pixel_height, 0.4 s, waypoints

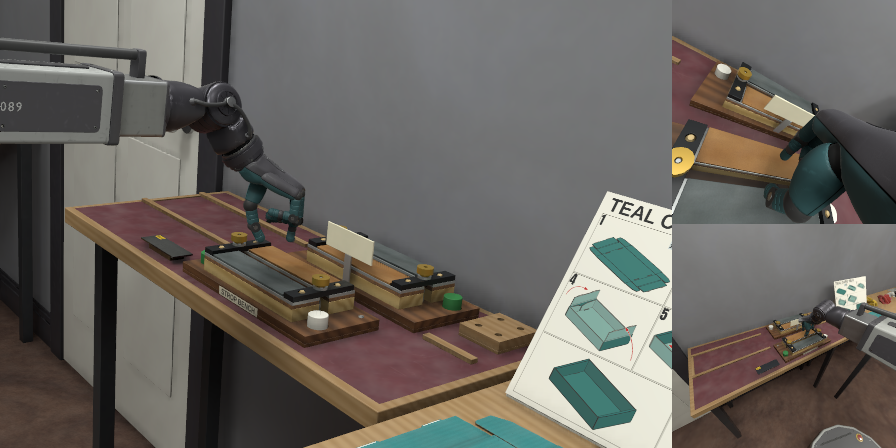R -59 421 1358, 0 100 0, 96 0 26, 16, tips 15 23 122, 15 72 123, 6 36 87, -8 32 78, -18 32 70. Base. Camera 527, 2 28 96, 100 -9 0

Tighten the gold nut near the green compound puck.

R260227105501450500499t500500500i500501500m500500500r500499499l500500501 B500500500
